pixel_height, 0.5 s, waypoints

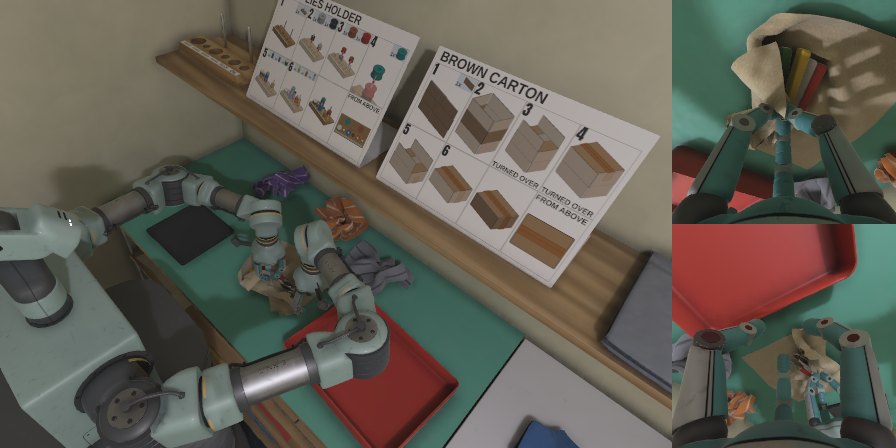R -4 938 634, 0 100 0, -97 0 25, 50, tips 0 -33 147, 29 16 147, -28 16 147. L -129 996 765, -1 100 0, -34 0 94, 1, tips 0 7 149, 8 -5 149, -8 -5 149. Base. Camera 1043, 4 71 70, 100 -6 0

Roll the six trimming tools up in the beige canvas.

R311301106500500500499t500501500i500500500m500500500 L267269065485499482543t500468477i464521466m536521467 B500500500
